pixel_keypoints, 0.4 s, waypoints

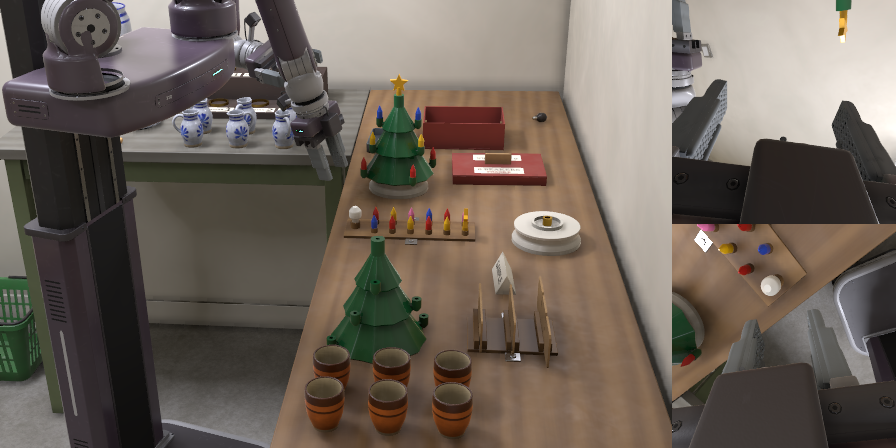R -7 -110 1787, 29 83 48, -59 55 -59, 40. L -73 -335 1985, 80 30 -53, 58 -62 53, 94. Base. Camera 805, -3 -90 -42

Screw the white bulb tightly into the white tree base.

R507347525516426522508442513 L424251500
